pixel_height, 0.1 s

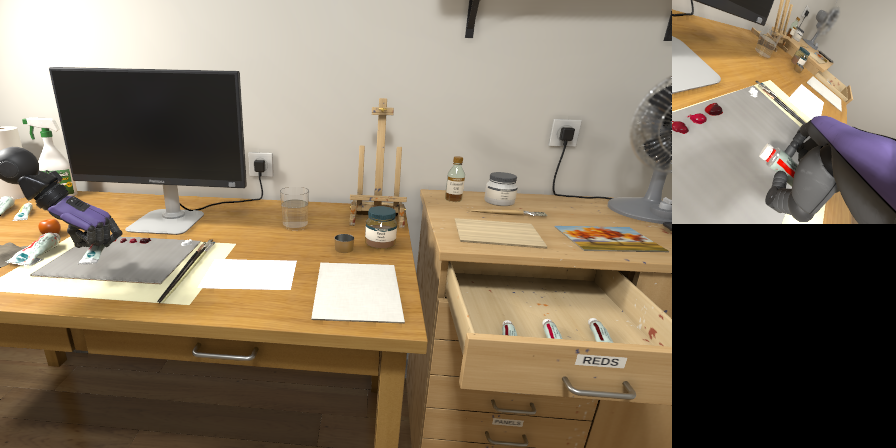R -537 426 899, -1 100 8, 100 0 7, 5, tips 18 29 105, 18 65 105, 7 32 74, -8 28 68, -17 30 58. Base. Camera 545, 1 37 93, 100 -2 0

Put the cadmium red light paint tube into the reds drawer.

R096249120501495500495t500507496i502493497m500500497r500500496l500501499 B500500500
